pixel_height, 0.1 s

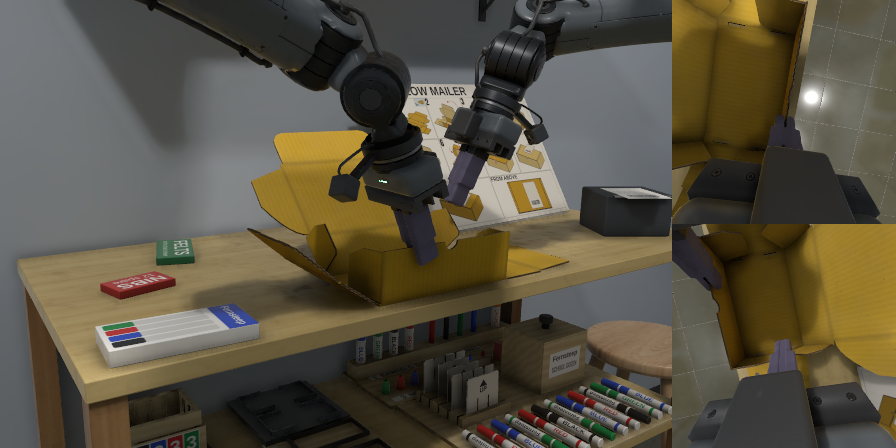R 172 148 902, -39 92 -12, -50 -10 86, 0. L 107 192 754, 30 93 22, 54 2 -84, 2. Base. Camera 254, 0 21 98, 100 0 0

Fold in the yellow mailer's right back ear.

R457187116497498496501 L422250061500500500498 B500500500
